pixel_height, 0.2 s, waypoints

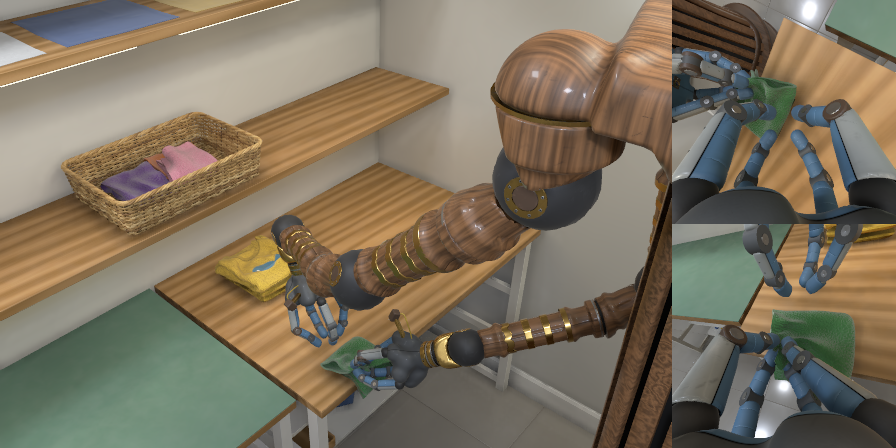R 29 1152 1114, -81 50 31, 59 74 32, 12, tips 0 -22 176, 8 -1 183, -11 9 178, -12 -5 178. L -53 1116 1189, 30 91 -28, -87 13 -48, 38, tips 0 29 179, 29 0 179, 0 -29 179, -29 0 179. Base. Camera 1196, -2 55 83, 100 3 0

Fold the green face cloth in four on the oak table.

R362368042506496498488t500507496i469502482m511479487r522505486 L326334081500500500501t500500500i500500500m500500500r500500500 B500500500
